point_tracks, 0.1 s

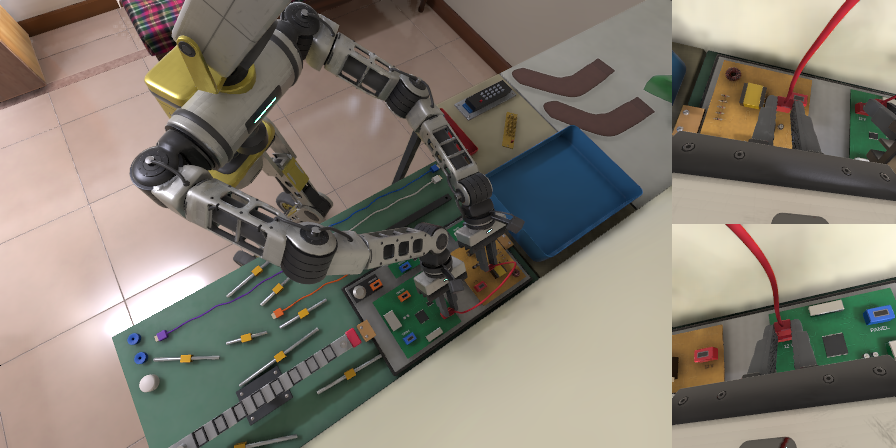R 275 204 778, 35 83 43, -85 47 -22, 18. L 380 98 797, 36 83 42, -86 47 -21, 18. Base. Camera 1631, 3 -36 -93
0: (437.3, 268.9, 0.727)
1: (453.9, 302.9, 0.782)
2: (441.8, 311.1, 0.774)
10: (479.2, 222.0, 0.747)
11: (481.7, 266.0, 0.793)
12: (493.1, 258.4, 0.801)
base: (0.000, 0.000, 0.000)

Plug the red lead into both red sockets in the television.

0: (436.1, 270.5, 0.733)
1: (448.9, 306.0, 0.788)
2: (442.4, 310.3, 0.783)
10: (479.3, 222.2, 0.747)
11: (484.3, 264.4, 0.795)
12: (490.4, 260.4, 0.799)
